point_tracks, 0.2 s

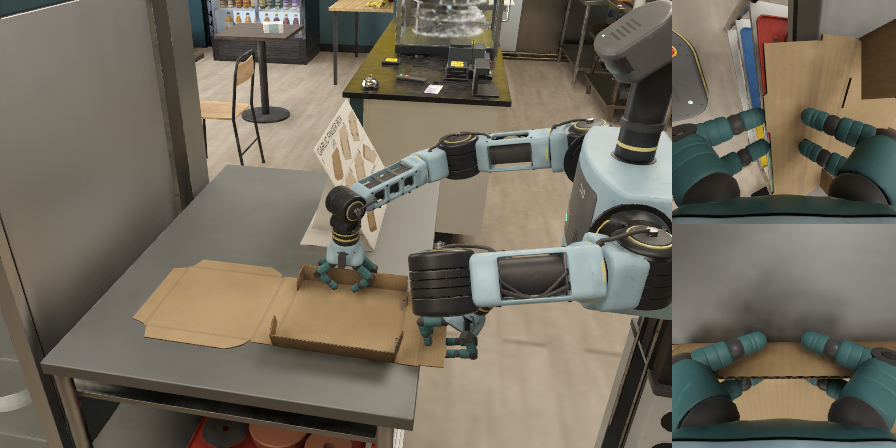R 23 148 1341, 1 85 52, 98 10 -19, 29, tips 19 -23 109, 19 23 109, -19 23 109, -19 -23 109. L 198 248 1175, -49 71 51, -85 -53 -7, 29, tips 19 22 109, 19 -23 109, -19 -22 109, -19 23 109. Base. Camera 771, 0 -88 -48
0: (345.0, 243.6, 1.279)
1: (334.5, 285.9, 1.345)
2: (355.5, 288.5, 1.336)
3: (0.019, -0.023, 0.109)
4: (0.019, 0.023, 0.109)
5: (-0.019, 0.023, 0.109)
6: (-0.019, -0.023, 0.109)
10: (468.6, 307.8, 1.114)
11: (422.7, 339.4, 1.173)
12: (443.0, 351.8, 1.177)
13: (0.019, 0.022, 0.109)
14: (0.019, -0.023, 0.109)
15: (-0.019, -0.022, 0.109)
16: (-0.019, 0.023, 0.109)
base: (0.000, 0.000, 0.000)

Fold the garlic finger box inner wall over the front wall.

0: (344.5, 248.0, 1.281)
1: (334.6, 289.2, 1.350)
2: (355.7, 291.8, 1.340)
5: (-0.019, 0.034, 0.116)
6: (-0.019, -0.032, 0.115)
10: (457.2, 299.0, 1.109)
11: (412.4, 331.7, 1.169)
12: (432.8, 343.8, 1.172)
13: (0.019, 0.022, 0.110)
15: (-0.019, -0.022, 0.110)
16: (-0.019, 0.023, 0.110)
